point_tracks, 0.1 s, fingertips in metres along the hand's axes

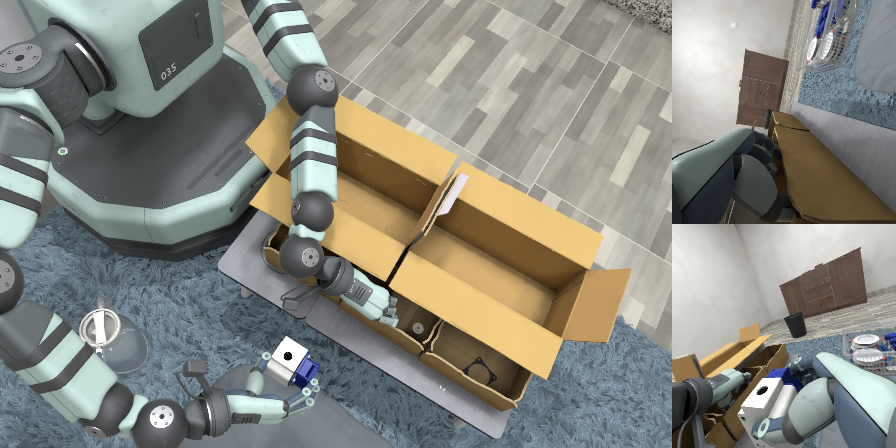R -66 216 787, 46 -53 71, 84 51 -16, 61, tips 13 3 104, 17 77 105, 3 77 105, -11 77 102. L 81 151 932, 41 24 88, -74 -49 47, 18, tips 14 -18 91, 14 -60 92, 5 -37 62, -8 -34 55. Camera 1175, 10 -45 -89
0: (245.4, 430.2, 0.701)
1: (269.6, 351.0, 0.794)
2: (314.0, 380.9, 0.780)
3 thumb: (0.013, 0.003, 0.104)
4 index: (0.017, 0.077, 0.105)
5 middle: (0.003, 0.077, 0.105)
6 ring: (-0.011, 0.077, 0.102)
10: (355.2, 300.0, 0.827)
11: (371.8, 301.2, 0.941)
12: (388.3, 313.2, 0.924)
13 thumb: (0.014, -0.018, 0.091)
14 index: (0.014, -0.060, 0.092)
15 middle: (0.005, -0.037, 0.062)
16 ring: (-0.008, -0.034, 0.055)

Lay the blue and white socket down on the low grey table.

0: (245.4, 430.2, 0.701)
1: (273.5, 353.7, 0.792)
2: (309.8, 378.1, 0.781)
3 thumb: (0.017, 0.059, 0.083)
4 index: (0.017, 0.042, 0.099)
5 middle: (0.003, 0.059, 0.103)
6 ring: (-0.011, 0.068, 0.102)
10: (355.7, 298.2, 0.817)
11: (371.5, 300.9, 0.932)
12: (388.1, 313.2, 0.914)
15 middle: (0.005, -0.037, 0.061)
